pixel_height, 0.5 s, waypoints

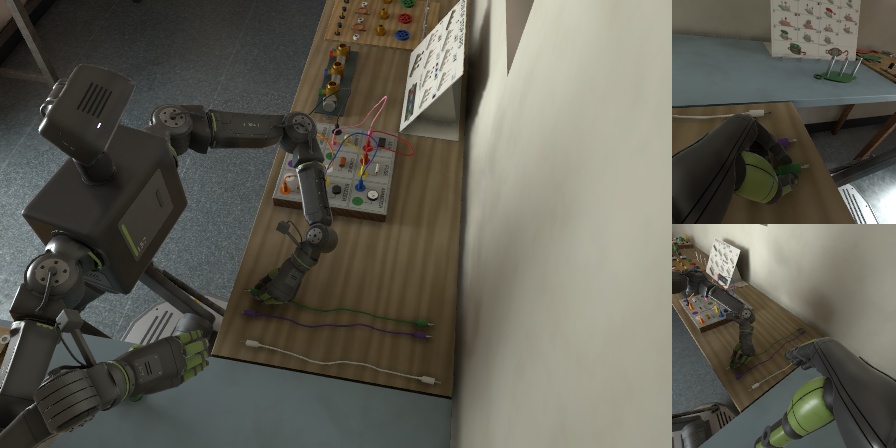R -271 869 362, -17 87 47, 94 -1 35, 96, tips 15 -12 123, 21 106 124, 4 106 125, -13 107 122, -28 104 102. L -172 1218 663, -70 71 11, 16 0 99, 2, tips 15 -33 124, 16 -57 126, 7 -44 70, -10 -40 62, -21 -40 56. Base. Camera 1247, 2 81 59, 100 -2 0

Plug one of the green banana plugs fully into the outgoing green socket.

R164348377t500500500i500500500 L257288041499499499498t501492498i501508498m500500497r500498497l500499498 B500500500
